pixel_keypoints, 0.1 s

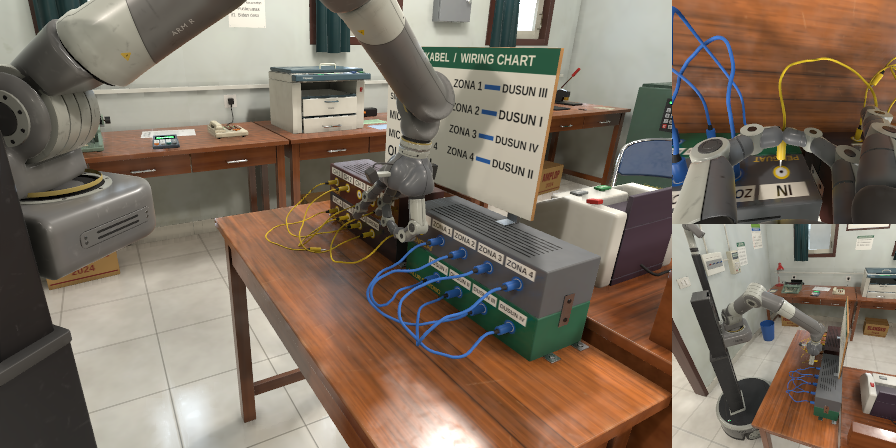R 123 21 939, -14 89 43, -46 -45 77, 0, tips 0 -13 158, 30 106 171, 0 8 160, -30 108 170. Base. Camera 494, 0 -93 -37

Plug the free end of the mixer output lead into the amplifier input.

R570435501562519498555510503t500507496i500496503m500489493r500493504 B500500500
